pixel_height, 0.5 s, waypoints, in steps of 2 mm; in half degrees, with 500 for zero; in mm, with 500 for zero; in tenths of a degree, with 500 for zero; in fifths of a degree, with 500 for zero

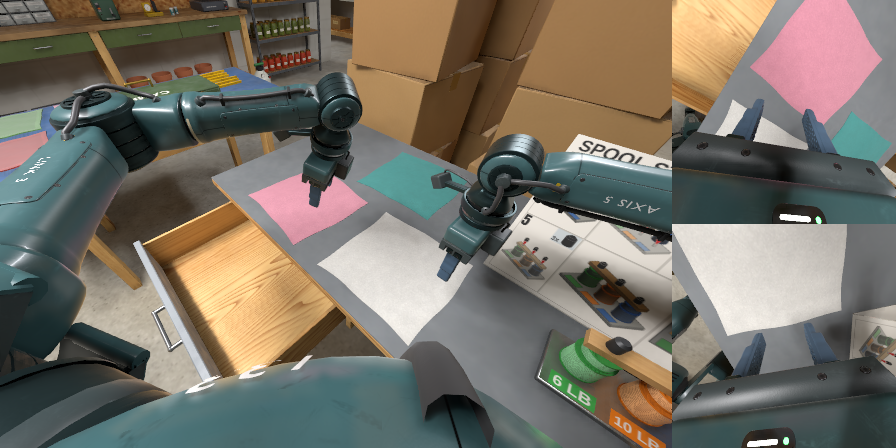R 215 385 275, 0 100 1, 73 -1 69, 55. L -32 343 434, -17 96 24, 39 -16 91, 55. Base. Head 18 46. Camera 1287, 0 72 70, 100 0 0

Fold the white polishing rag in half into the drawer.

R452263450 L365195471468547488500 B500500500
